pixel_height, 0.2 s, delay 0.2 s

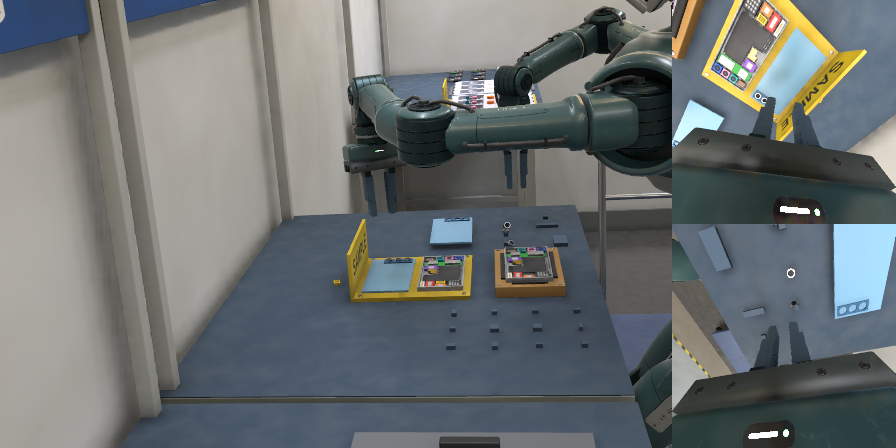R 330 495 1858, 0 100 0, -99 0 16, 16. L 44 459 1621, 4 99 -11, -96 1 -27, 25. Base. Camera 592, -2 29 96, 100 9 0

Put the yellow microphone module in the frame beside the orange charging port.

L345209139496434498500 B500500500
